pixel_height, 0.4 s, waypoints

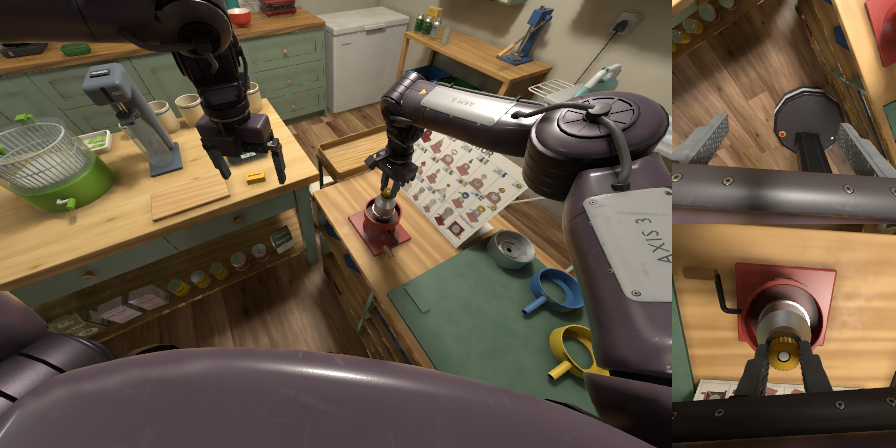R 158 491 476, 0 100 0, -59 0 81, 29. L -171 318 355, 0 100 0, 99 0 -12, 110. Base. Camera 691, 0 81 58, 100 0 0

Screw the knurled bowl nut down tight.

R387190201500598501490 L252174374 B500500500
